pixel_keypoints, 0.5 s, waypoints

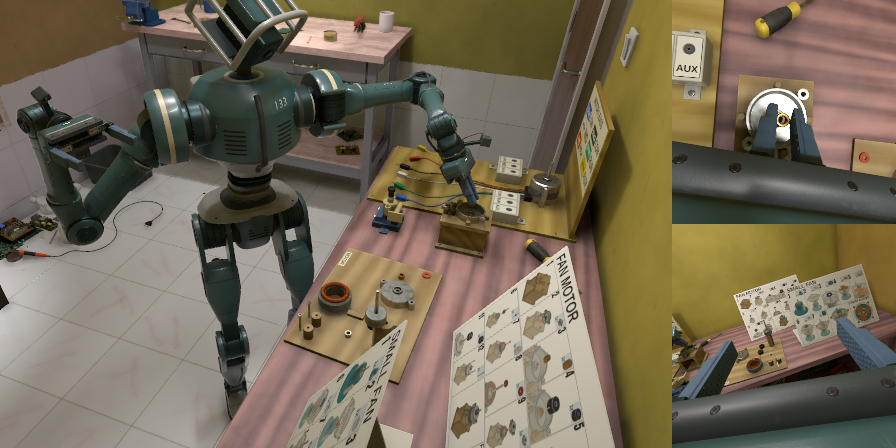R -438 -137 914, 84 38 -38, -53 49 -69, 110. L 360 -68 1264, 45 85 27, -47 48 -74, 15. Base. Camera 804, 3 -82 -57

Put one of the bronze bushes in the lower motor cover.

R231364499 L617405508633468510636462505
